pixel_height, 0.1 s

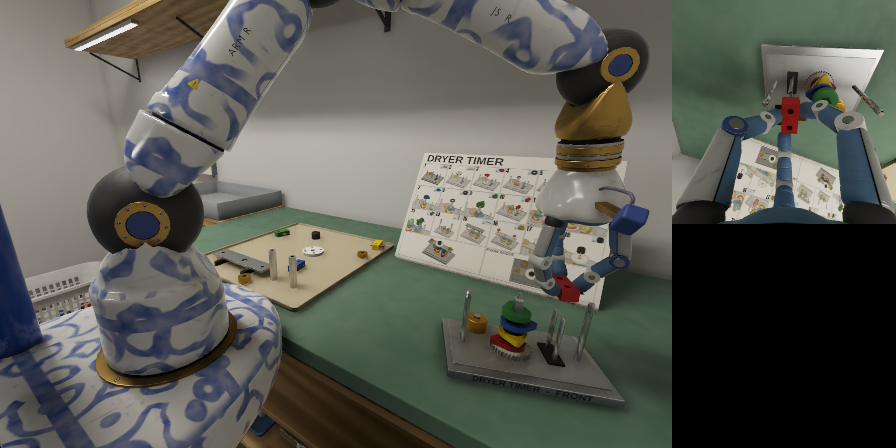R 308 185 367, 12 99 5, -72 6 69, 27, tips 0 -11 147, 24 13 147, -22 13 146. Base. Camera 320, 0 29 96, 100 0 0

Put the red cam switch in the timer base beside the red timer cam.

R570285125500501499485t500502499i495497499m503499499 B500500500
